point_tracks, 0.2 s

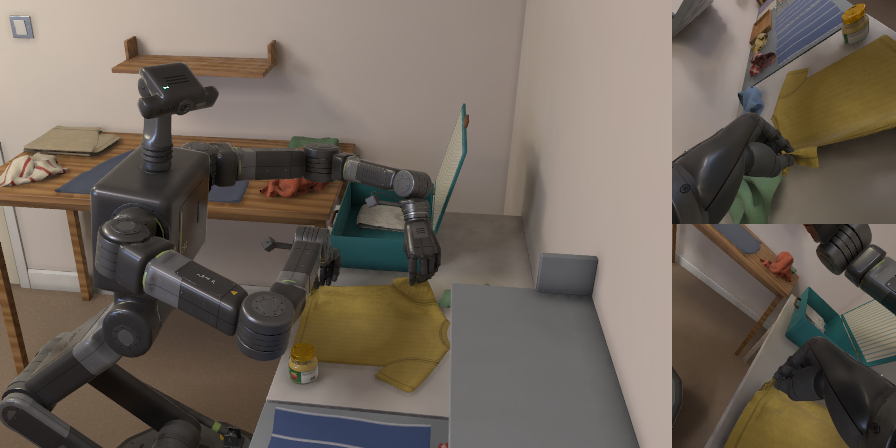R -46 139 1741, 3 82 57, 14 -57 81, 0, tips 15 41 125, 22 52 126, 3 48 126, -13 47 122, -27 49 109. L 185 128 1712, 1 88 47, -15 -46 87, 0, tips 16 -41 125, 22 -54 126, 3 -48 126, -12 -47 122, -27 -49 109. Base. Camera 951, 0 -90 -44
0: (313.7, 240.5, 1.672)
1: (315.3, 283.3, 1.732)
2: (316.6, 278.0, 1.749)
3: (0.015, 0.041, 0.125)
4: (0.022, 0.052, 0.126)
5: (0.003, 0.048, 0.126)
6: (-0.013, 0.047, 0.122)
7: (-0.027, 0.049, 0.109)
10: (415.1, 232.6, 1.656)
11: (412.0, 274.9, 1.721)
12: (414.0, 279.3, 1.704)
13: (0.016, -0.041, 0.125)
14: (0.022, -0.054, 0.126)
15: (0.003, -0.048, 0.126)
16: (-0.012, -0.047, 0.122)
17: (-0.027, -0.049, 0.109)
base: (0.000, 0.000, 0.000)

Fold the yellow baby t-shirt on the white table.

0: (312.0, 244.6, 1.649)
1: (314.2, 284.7, 1.720)
2: (315.5, 278.8, 1.735)
3: (0.021, 0.082, 0.101)
4: (0.018, 0.026, 0.114)
5: (0.005, 0.036, 0.119)
10: (414.4, 235.5, 1.628)
11: (411.7, 276.3, 1.699)
12: (412.9, 281.4, 1.682)
13: (0.021, -0.082, 0.101)
14: (0.018, -0.029, 0.114)
15: (0.005, -0.036, 0.118)
